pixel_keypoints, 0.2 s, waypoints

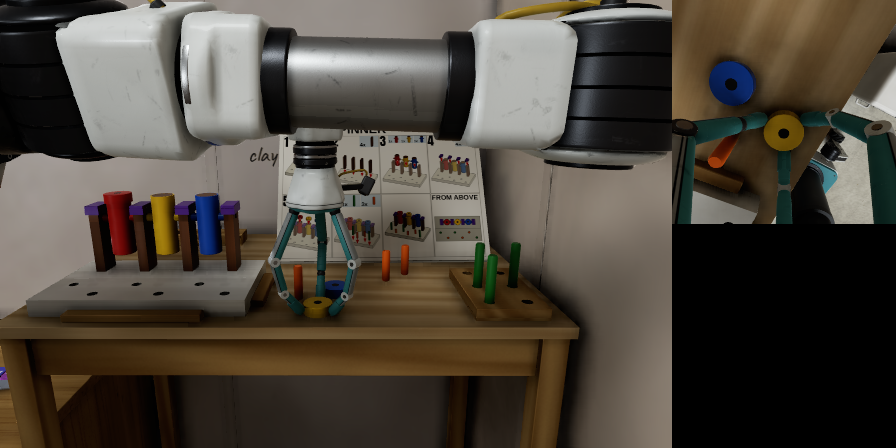R -27 117 660, 1 97 24, -9 24 -97, 41, tips 0 -27 199, 23 13 199, -23 14 199. Camera 287, -1 -97 -24

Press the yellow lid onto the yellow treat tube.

R480500500483607489479626512t500503499i495497499m505497499
